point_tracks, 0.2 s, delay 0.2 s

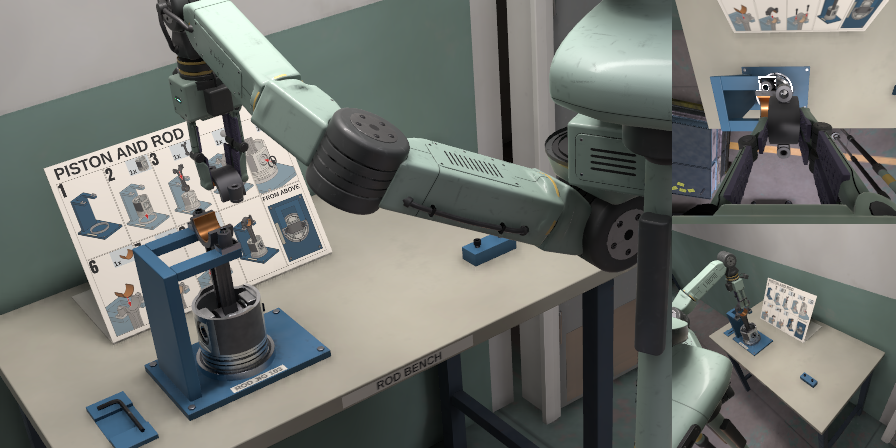R -161 -74 1527, 11 88 46, 85 -33 42, 35. Base. Camera 1711, -11 -88 -47
0: (205.6, 90.1, 1.471)
1: (202.4, 176.2, 1.515)
2: (237.3, 164.0, 1.538)
base: (0.000, 0.000, 0.000)

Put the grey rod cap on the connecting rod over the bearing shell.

0: (206.4, 88.6, 1.470)
1: (206.6, 173.5, 1.517)
2: (234.4, 163.9, 1.535)
base: (0.012, 0.029, 0.001)
